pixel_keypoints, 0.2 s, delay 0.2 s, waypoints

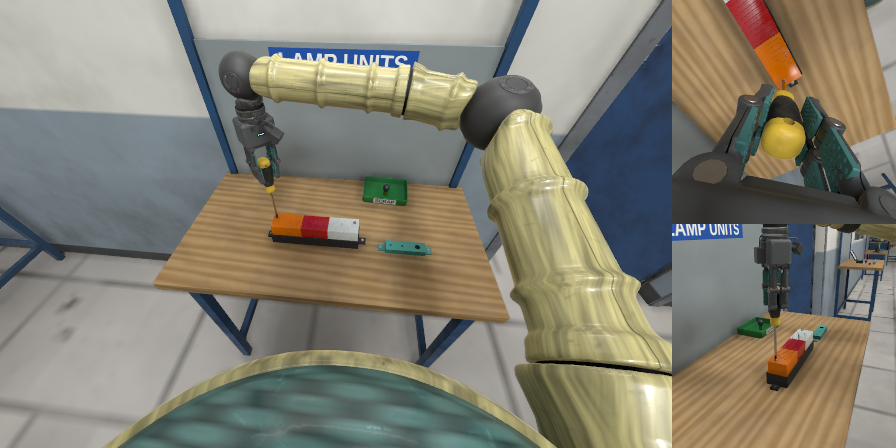R -188 -142 679, 0 67 74, -80 44 -40, 32. Camera 656, 0 -68 -73

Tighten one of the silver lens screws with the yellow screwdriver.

R420359508437424487422421526
